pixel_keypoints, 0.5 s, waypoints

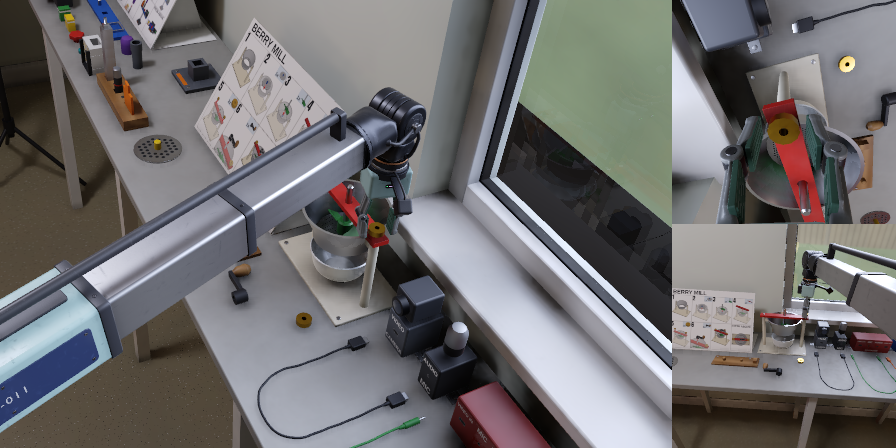R 72 4 1357, -9 75 65, -96 11 -27, 42. Camera 1089, 9 -75 -65

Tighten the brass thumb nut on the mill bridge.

R549420500538483512542521487
